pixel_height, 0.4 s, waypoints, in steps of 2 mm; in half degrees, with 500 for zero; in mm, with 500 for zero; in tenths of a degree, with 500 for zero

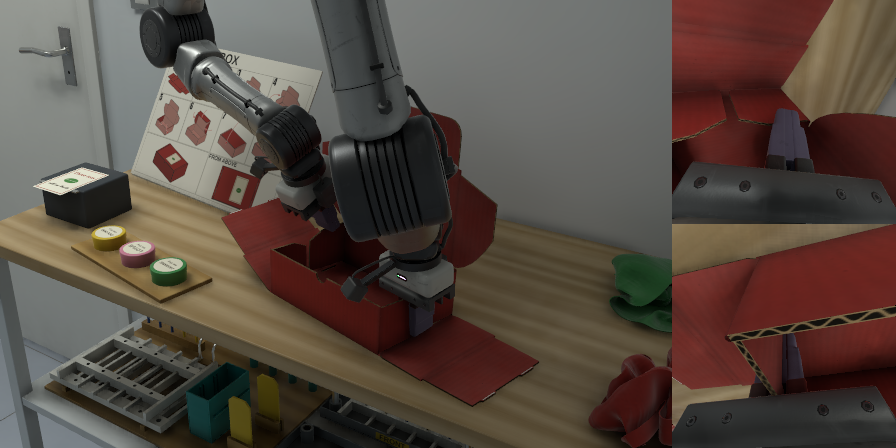R 114 598 976, 7 100 7, -66 0 75, 3. L -16 534 1180, 31 90 29, 67 -43 61, 0. Base. Camera 1472, 0 42 91, 100 0 0

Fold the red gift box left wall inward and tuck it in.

R416323435500501500497 L306200484483478501500 B500500500
